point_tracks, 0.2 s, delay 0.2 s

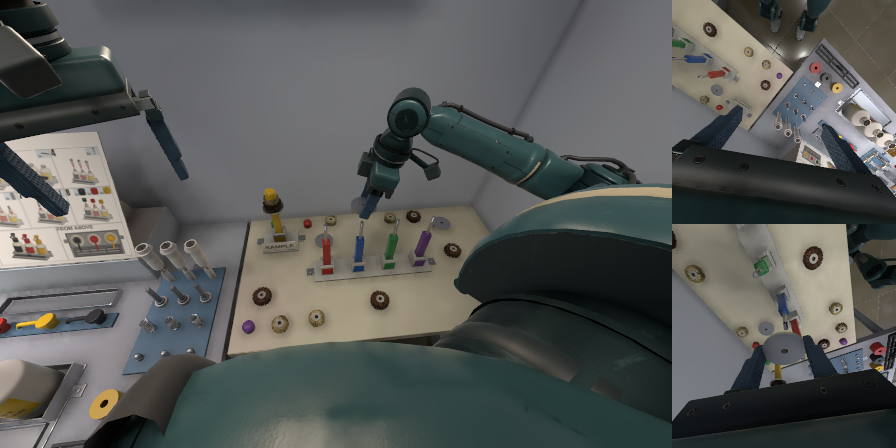R 66 -45 546, -24 64 73, -12 73 -67, 53. L -242 -45 279, 0 68 73, -85 38 -35, 110. Base. Head -31 47. Camera 622, 0 -68 -73
0: (386.4, 157.7, 0.458)
1: (365.4, 192.1, 0.570)
2: (364.2, 214.3, 0.521)
10: (22.0, 58.7, 0.191)
11: (47.9, 203.1, 0.256)
12: (182.5, 165.6, 0.302)
base: (0.000, 0.000, 0.000)
head: (-0.547, 0.822)

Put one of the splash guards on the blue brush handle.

0: (384.1, 170.9, 0.474)
1: (363.9, 203.8, 0.582)
2: (362.9, 222.5, 0.540)
10: (22.5, 58.6, 0.191)
11: (48.3, 202.9, 0.256)
12: (182.7, 165.5, 0.302)
